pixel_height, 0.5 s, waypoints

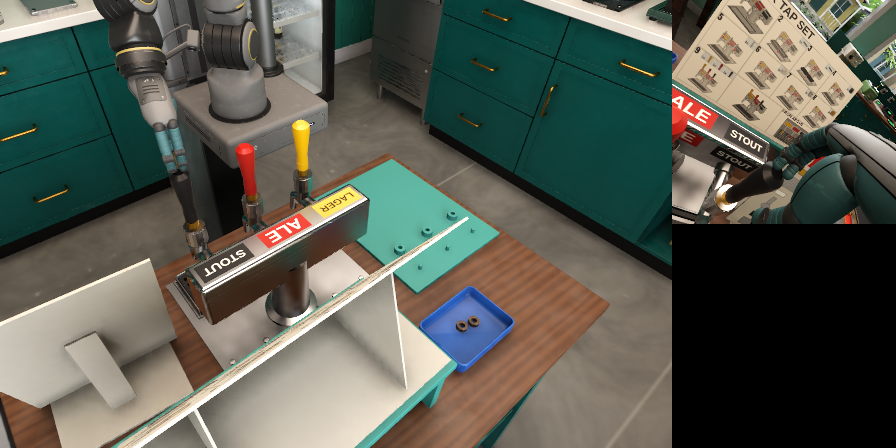R -231 410 552, 0 100 0, 33 0 -94, 38, tips 12 14 104, 20 64 106, 6 64 105. Base. Camera 747, 1 71 71, 100 -2 0

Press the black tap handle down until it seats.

R175160326500500500500t500500500i500500500m500500500 B500500500
